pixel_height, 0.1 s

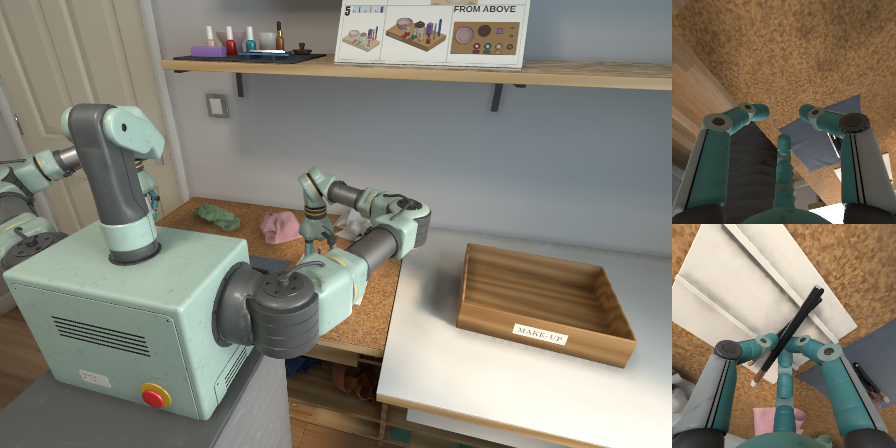R -51 602 890, 0 100 0, -100 0 0, 5, tips 0 -16 147, 6 5 145, -5 5 146. L -539 495 934, 0 100 0, 26 -1 97, 40, tips 0 28 147, 24 -14 146, -24 -14 146. Base. Camera 666, 0 47 88, 100 -1 0

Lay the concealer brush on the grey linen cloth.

R305258068500480500495t500512495i489493493m511492492 L145219171t500500501i500500500m500500500
